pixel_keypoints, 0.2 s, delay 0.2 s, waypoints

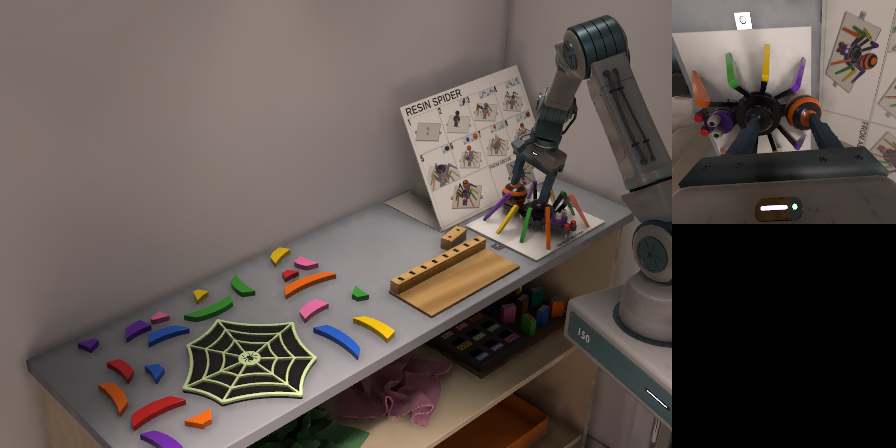R 448 -83 2199, -13 78 61, -66 -53 54, 72. Base. Camera 1108, 0 -87 -50

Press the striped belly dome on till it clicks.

R704376499705455499677428498 B500500500
